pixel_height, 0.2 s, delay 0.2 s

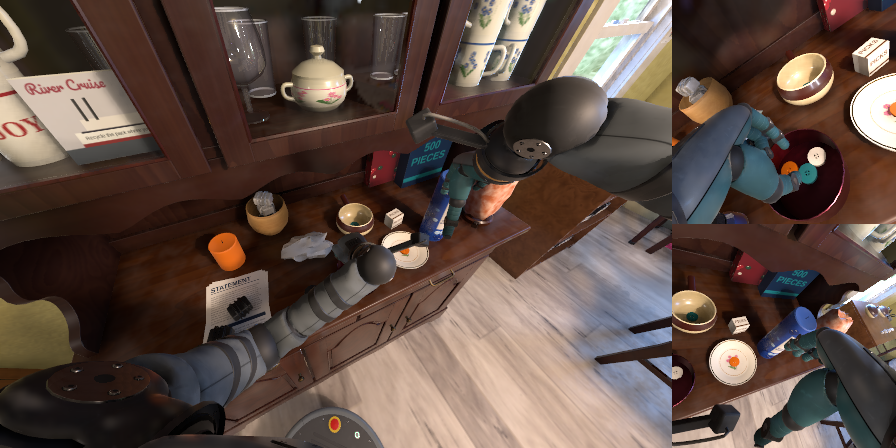R 201 272 297, 0 100 0, 33 0 94, 96, tips 15 -12 123, 21 106 124, 4 106 125, -13 107 122, -28 104 102. L 58 484 328, 11 98 14, 39 9 -92, 18, tips 15 -24 125, 16 -70 126, 6 -43 74, -10 -40 66, -21 -39 59. Camera 559, 0 72 69, 100 0 0

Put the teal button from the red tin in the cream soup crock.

R447207287500500500500 L358261070500498499499t500500500i499499501m500500500r500500500l500500500
